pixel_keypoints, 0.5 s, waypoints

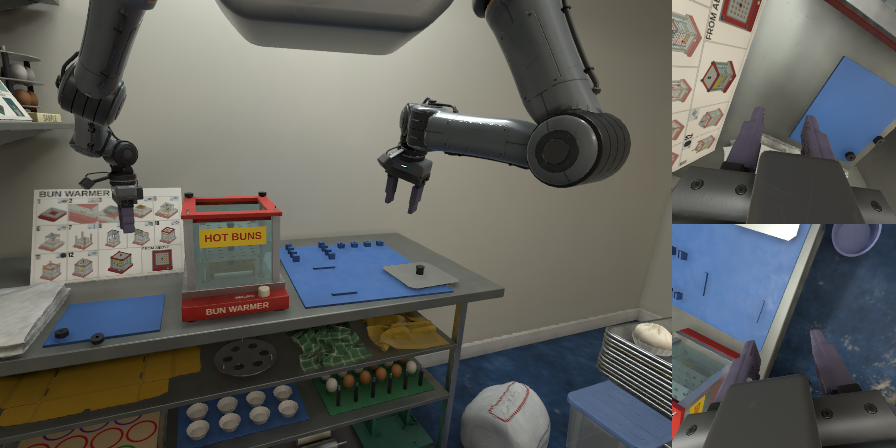R 163 -54 908, -8 83 56, 76 41 -50, 56. L -600 8 1043, -4 97 24, 62 22 -75, 42. Base. Camera 482, 5 -97 -25

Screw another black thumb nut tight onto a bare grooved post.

R573400500 L257474405273542427252539389 B500500500
